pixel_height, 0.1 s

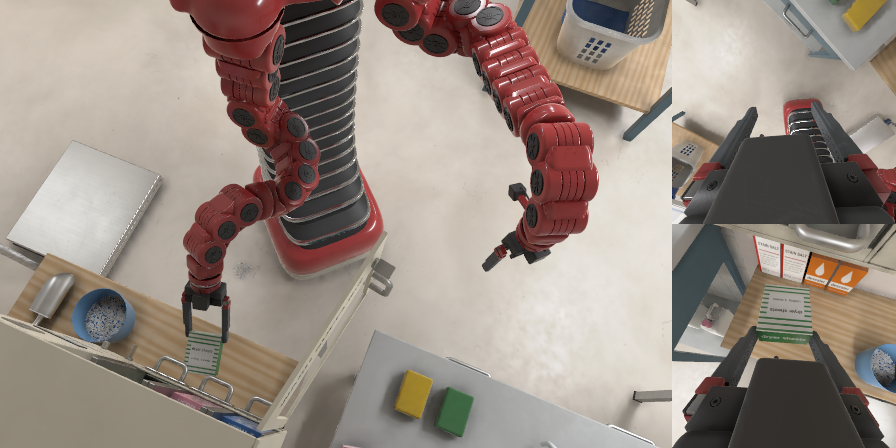R -275 1187 181, -9 75 -65, -99 2 16, 73. L 358 981 302, 0 100 0, -92 0 -38, 80. Camera 1452, 1 93 35, 100 -2 0

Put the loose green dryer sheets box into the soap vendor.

R199323330507510499498 L506257471500500500500
